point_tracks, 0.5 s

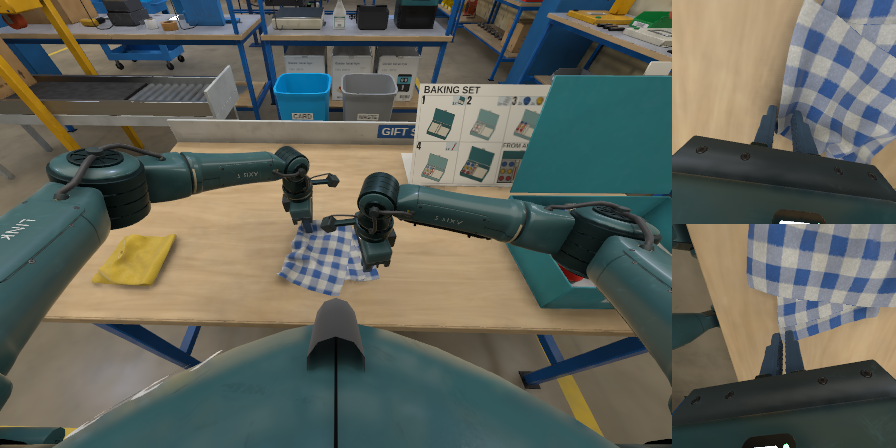R 70 92 567, 0 66 75, -17 -74 65, 6. L -75 2 691, 10 61 78, 7 78 -62, 22. Base. Head 0 49. Camera 547, 0 -66 -75
0: (371.7, 229.6, 0.477)
1: (367.2, 268.4, 0.558)
2: (364.4, 258.7, 0.575)
10: (298.8, 192.9, 0.597)
11: (308.0, 229.6, 0.679)
12: (308.0, 217.9, 0.704)
base: (0.000, 0.000, 0.000)
head: (0.000, 0.851)

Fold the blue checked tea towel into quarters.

0: (407.3, 219.5, 0.460)
1: (399.0, 264.5, 0.536)
2: (391.7, 247.9, 0.565)
10: (298.1, 175.0, 0.566)
11: (304.9, 217.7, 0.643)
12: (308.2, 203.4, 0.674)
head: (0.003, 0.851)
